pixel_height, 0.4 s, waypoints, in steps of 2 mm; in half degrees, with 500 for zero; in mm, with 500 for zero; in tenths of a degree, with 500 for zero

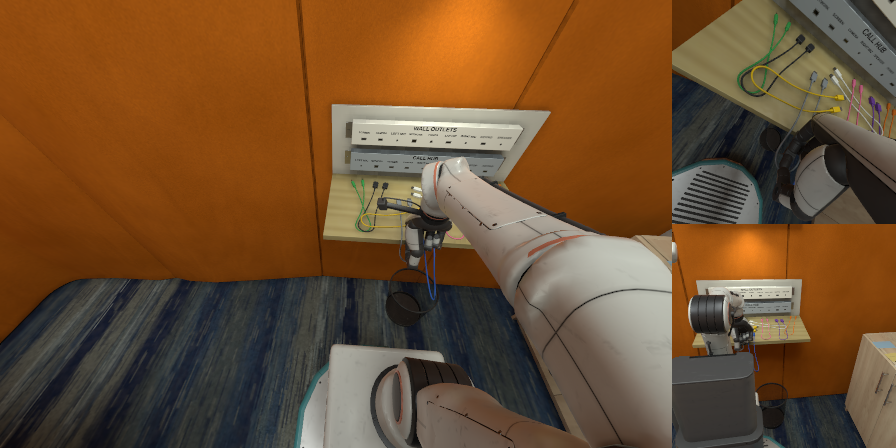R 210 546 341, -3 90 -43, 26 42 87, 0, tips 25 57 155, 27 74 157, 9 64 89, -14 61 79, -31 60 72. Base. Camera 1417, 0 74 67, 100 0 0

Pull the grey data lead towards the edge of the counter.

R406281422485502501500t501510495i501491495m500500500r500500500l501500500 B500500500
